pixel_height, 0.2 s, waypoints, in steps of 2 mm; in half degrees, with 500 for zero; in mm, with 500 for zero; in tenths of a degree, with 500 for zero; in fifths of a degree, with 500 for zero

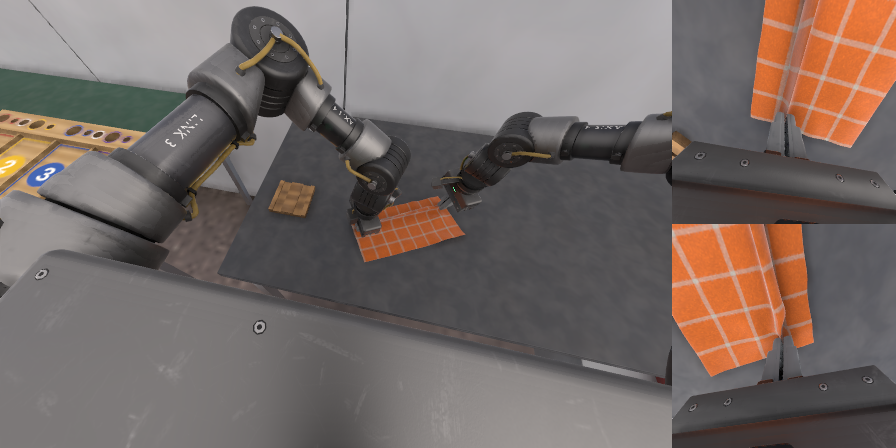R 335 579 403, -5 99 16, -27 -17 95, 2. L 69 579 326, -4 99 15, 28 16 -95, 2. Base. Head 12 60. Camera 1401, 0 87 50, 100 0 0

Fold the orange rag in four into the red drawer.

R442204409490500496498 L358226409490500498498
